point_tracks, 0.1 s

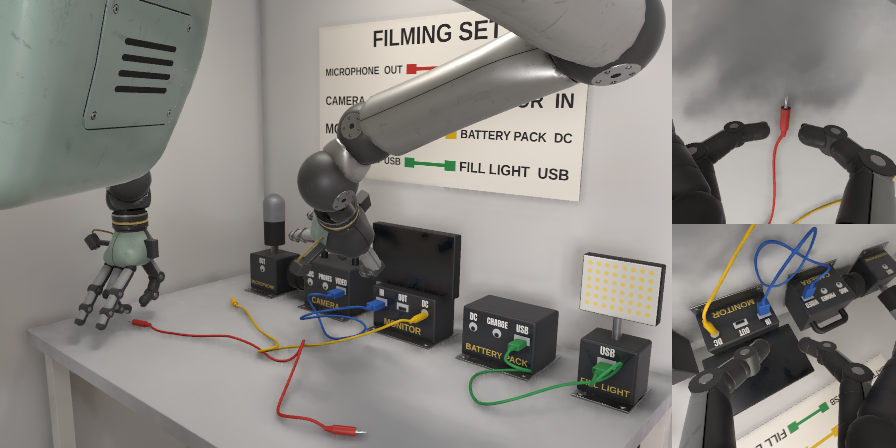R 26 58 977, 15 48 86, -76 -50 41, 28, tips 0 -24 145, 23 102 129, 0 22 146, -23 102 129. L -355 151 1103, -1 98 21, 42 -19 89, 25, tips 0 22 129, 23 -102 129, 0 -20 131, -23 -102 129. Base. Camera 395, 0 -98 -20
0: (340.5, 223.6, 0.874)
1: (363.6, 268.2, 0.967)
2: (340.0, 252.4, 0.987)
3: (0.000, -0.024, 0.145)
4: (0.023, 0.102, 0.129)
5: (0.000, 0.022, 0.146)
6: (-0.023, 0.102, 0.129)
10: (130.7, 242.4, 1.079)
11: (143.5, 304.4, 1.123)
12: (125.7, 312.1, 1.084)
13: (0.000, 0.022, 0.129)
14: (0.023, -0.102, 0.129)
15: (0.000, -0.020, 0.131)
16: (-0.023, -0.102, 0.129)
base: (0.000, 0.000, 0.000)

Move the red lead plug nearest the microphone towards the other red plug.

0: (340.4, 223.6, 0.874)
1: (363.8, 268.3, 0.967)
2: (339.8, 252.2, 0.987)
3: (0.000, -0.023, 0.145)
6: (-0.023, 0.103, 0.128)
10: (132.6, 253.0, 1.084)
11: (144.4, 314.7, 1.126)
12: (128.6, 322.0, 1.091)
13: (0.000, 0.020, 0.129)
14: (0.023, -0.103, 0.129)
15: (0.000, -0.019, 0.131)
16: (-0.023, -0.103, 0.129)
